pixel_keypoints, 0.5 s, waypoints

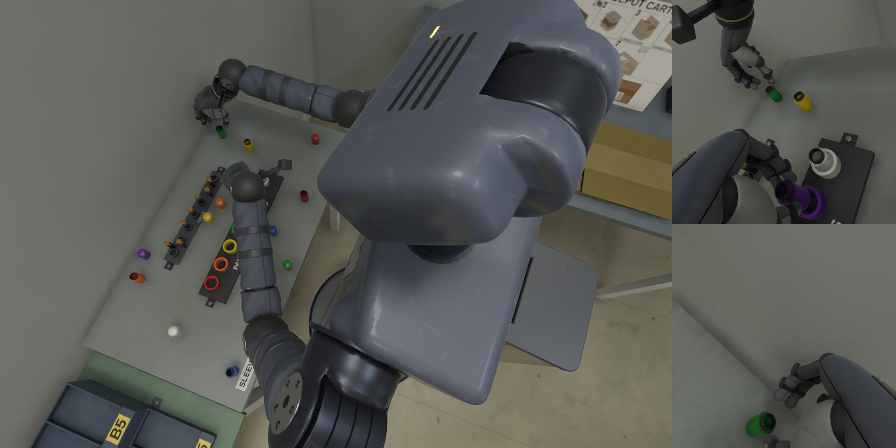R -356 -303 1010, -1 34 94, -98 -18 6, 35, tips 14 22 124, 24 71 125, 6 72 125, -10 41 66, -21 39 60. L -235 -98 929, -1 34 94, 56 78 -28, 16, tips 15 -32 124, 23 -63 125, 6 -62 125, -10 -43 56, -22 -42 51. Base. Camera 1777, 0 -34 -94

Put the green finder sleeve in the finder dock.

R370317529391359526377354525t500500500i500500500m500500500r500500499l499500499 L406420526418455525415447521t502475490i498513495m499513494r500501500l500500500 B500500500
